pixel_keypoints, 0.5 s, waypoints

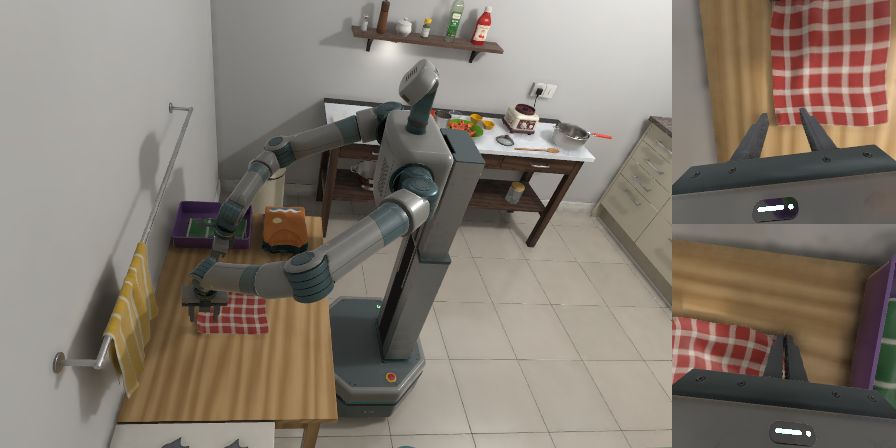R -457 166 1593, -42 78 46, -14 -56 82, 5. L -419 294 1399, -26 60 76, 95 4 29, 58. Base. Camera 1238, 13 -75 -65

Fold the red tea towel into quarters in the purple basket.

R383529500373572497374562503 L389581520397604524371616507 B500500500
